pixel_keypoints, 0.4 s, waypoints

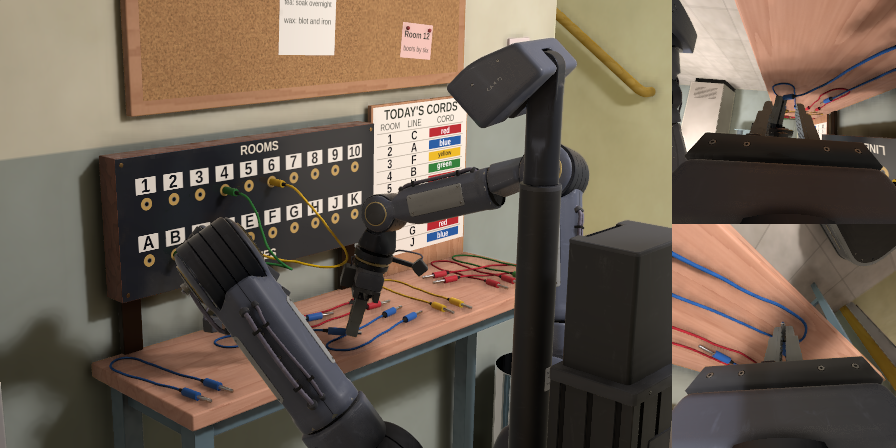R 30 190 1739, -26 94 22, 3 24 -97, 5. L -79 158 1636, 57 50 65, -67 -17 72, 33. Base. Camera 630, 0 -97 -24

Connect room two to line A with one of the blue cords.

R528546500510637494513642497 L426594517
